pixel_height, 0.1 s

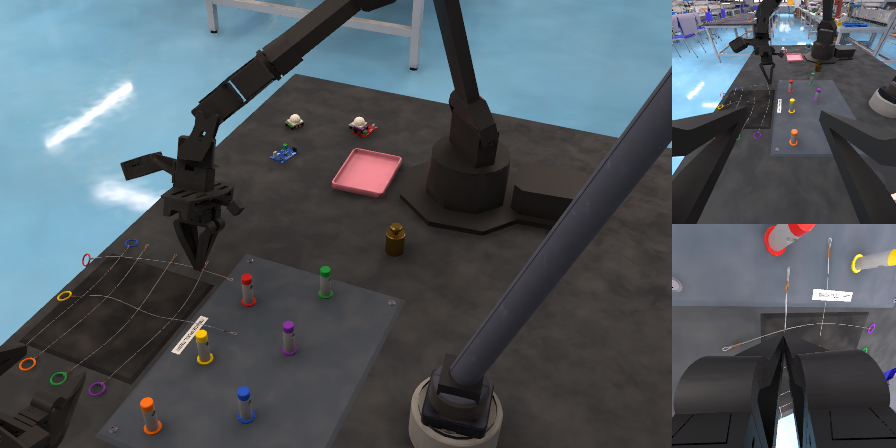R -190 637 739, -13 91 -40, -24 -42 -87, 0. L -260 498 425, 36 35 87, 91 6 -41, 66. Camera 677, 0 61 79, 100 0 0

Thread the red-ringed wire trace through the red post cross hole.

R196261040
